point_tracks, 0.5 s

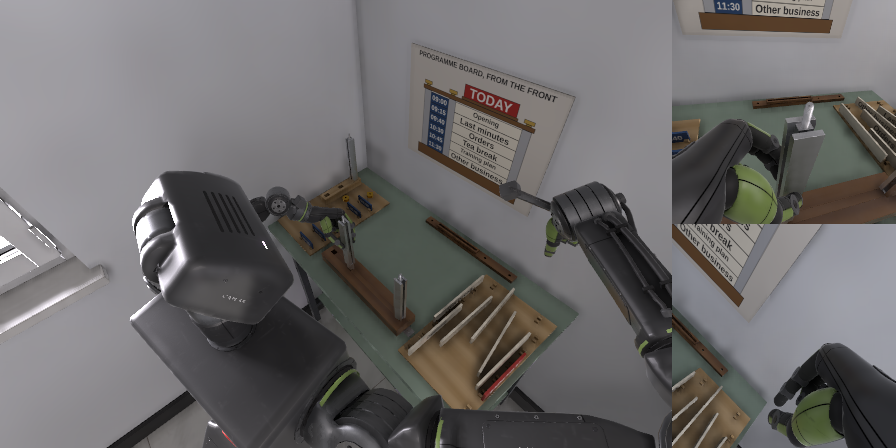R 409 44 676, 11 67 73, 64 -61 47, 0, tips 15 37 124, 16 56 126, 6 44 74, -10 40 66, -22 39 60. L 29 50 1010, 50 85 16, -78 52 -36, 17, tips 15 -30 124, 23 -62 125, 6 -63 124, -10 -43 56, -22 -42 51. Base. Camera 939, -12 -67 -73
0: (575.0, 200.8, 0.588)
1: (549.1, 249.7, 0.671)
2: (552.8, 242.9, 0.680)
3: (0.015, 0.037, 0.124)
4: (0.016, 0.056, 0.126)
5: (0.006, 0.044, 0.074)
6: (-0.010, 0.040, 0.066)
7: (-0.022, 0.039, 0.060)
10: (324.0, 204.0, 0.991)
11: (340.2, 244.1, 1.004)
12: (350.3, 237.0, 1.017)
13: (0.015, -0.030, 0.124)
14: (0.023, -0.062, 0.125)
15: (0.006, -0.063, 0.124)
16: (-0.010, -0.043, 0.056)
17: (-0.022, -0.042, 0.051)
base: (0.000, 0.000, 0.000)

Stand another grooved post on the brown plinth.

0: (575.0, 200.8, 0.588)
1: (549.0, 249.8, 0.671)
2: (552.9, 242.8, 0.680)
3: (0.015, 0.038, 0.124)
5: (0.007, 0.044, 0.075)
6: (-0.010, 0.039, 0.066)
7: (-0.021, 0.039, 0.060)
10: (324.7, 209.1, 1.005)
11: (342.6, 247.1, 1.021)
12: (348.6, 242.9, 1.029)
13: (0.016, -0.044, 0.120)
14: (0.023, -0.054, 0.123)
15: (0.006, -0.057, 0.122)
17: (-0.021, -0.041, 0.052)
